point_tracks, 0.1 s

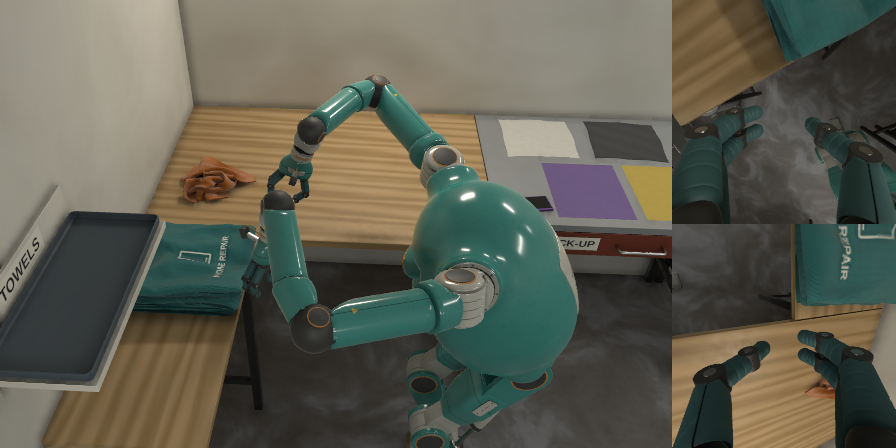R -146 -71 1834, -35 72 60, -93 -30 -19, 30, tips 0 -24 145, 12 23 147, -12 23 147. L -174 140 1565, -21 76 62, 56 -43 71, 46, tips 0 32 145, 12 -31 146, -12 -31 146. Base. Camera 2074, 0 -78 -63
0: (296.2, 164.1, 1.762)
1: (291.0, 200.2, 1.839)
2: (273.8, 194.7, 1.829)
3: (0.000, -0.024, 0.145)
4: (0.012, 0.023, 0.147)
5: (-0.012, 0.023, 0.147)
10: (268.9, 244.8, 1.490)
11: (270.3, 275.4, 1.588)
12: (252.5, 289.2, 1.541)
13: (0.000, 0.032, 0.145)
14: (0.012, -0.031, 0.146)
15: (-0.012, -0.031, 0.146)
base: (0.000, 0.000, 0.000)

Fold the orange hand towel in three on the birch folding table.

0: (297.0, 163.1, 1.764)
1: (292.3, 199.4, 1.841)
2: (275.2, 194.0, 1.832)
4: (0.012, 0.024, 0.146)
10: (267.7, 245.6, 1.486)
11: (269.9, 275.7, 1.585)
12: (252.8, 290.4, 1.538)
